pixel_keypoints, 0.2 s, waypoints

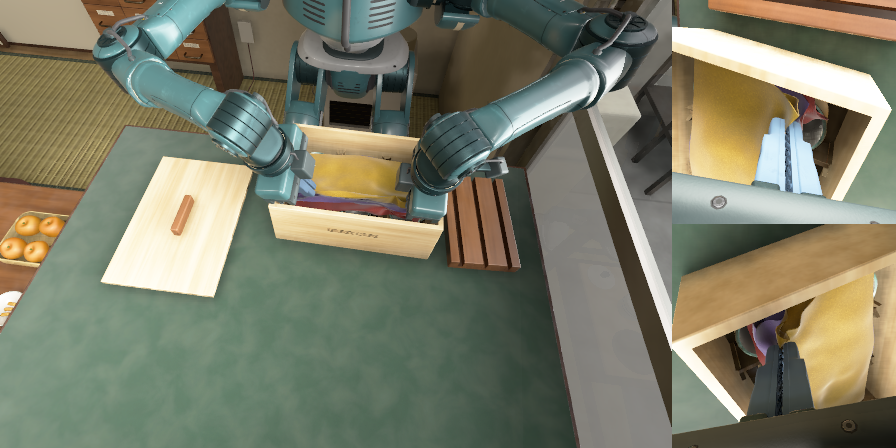R -49 -62 624, 33 28 90, 15 -96 24, 2. L 132 -40 616, -2 24 97, -15 96 -24, 2. Base. Camera 1342, 2 -52 -85

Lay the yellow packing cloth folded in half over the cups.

R439408512470459511472446509 L593435511574478510575465508 B500499500
